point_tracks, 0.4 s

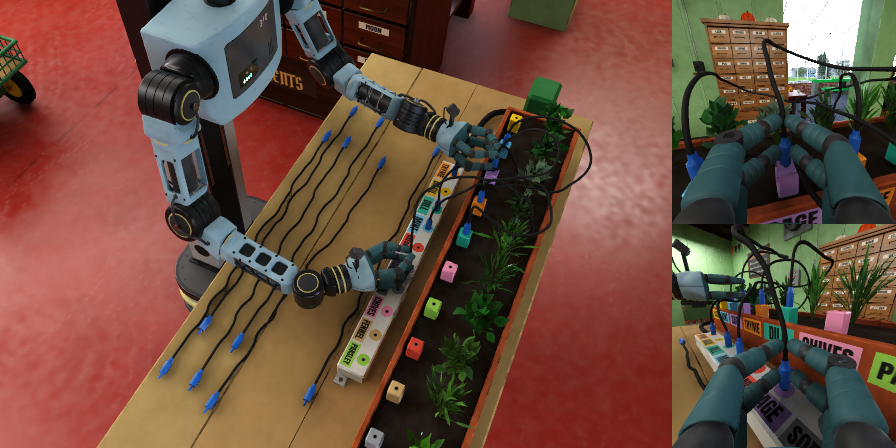R 151 74 1342, 94 -29 16, 33 75 -58, 2, tips 18 -7 132, 19 11 131, -19 12 129, -19 -11 130. L 350 -151 1391, 79 47 -39, -61 66 -43, 1, tips 18 8 132, 19 -10 132, -19 -10 130, -19 13 130. Base. Camera 1202, 0 -59 -81
0: (352.6, 274.1, 1.323)
1: (403.1, 253.4, 1.349)
2: (407.1, 261.4, 1.336)
3: (0.018, -0.007, 0.132)
4: (0.019, 0.011, 0.131)
5: (-0.019, 0.012, 0.129)
6: (-0.019, -0.011, 0.130)
10: (445.7, 133.0, 1.438)
11: (489.6, 158.4, 1.386)
12: (494.4, 152.4, 1.396)
13: (0.018, 0.008, 0.132)
14: (0.019, -0.010, 0.132)
15: (-0.019, -0.010, 0.130)
16: (-0.019, 0.013, 0.130)
base: (0.000, 0.000, 0.000)

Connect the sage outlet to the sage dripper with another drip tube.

0: (353.2, 277.0, 1.333)
1: (403.4, 257.0, 1.359)
2: (407.1, 264.2, 1.348)
3: (0.018, 0.021, 0.114)
4: (0.019, -0.028, 0.104)
5: (-0.019, -0.020, 0.108)
6: (-0.019, 0.021, 0.108)
10: (445.3, 137.2, 1.447)
11: (489.0, 162.6, 1.397)
12: (493.5, 157.0, 1.405)
13: (0.018, -0.020, 0.114)
14: (0.019, 0.030, 0.102)
15: (-0.019, 0.024, 0.106)
16: (-0.019, -0.021, 0.108)
